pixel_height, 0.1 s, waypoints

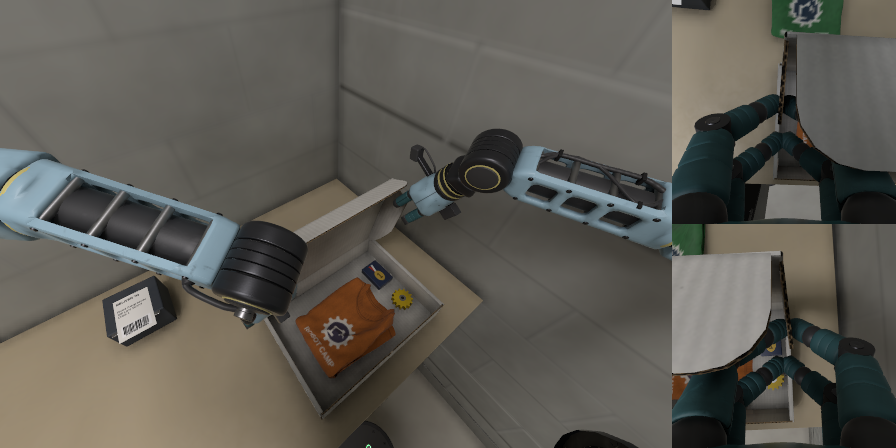R 152 409 401, -29 86 42, 82 0 57, 0, tips 19 -3 129, 19 10 131, -19 4 130, -19 -5 130. L -119 406 193, -24 92 31, 77 -1 64, 0, tips 18 4 130, 19 -9 131, -19 -6 130, -19 4 130. Base. Head -3 49. Camera 677, 0 75 66, 100 0 0

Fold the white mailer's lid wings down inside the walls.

R411218255502499502501t500521487i500465476m500469476r500531477 L271309259505501504500t500479487i500535475m500532476r500467475 B500500500 E497500
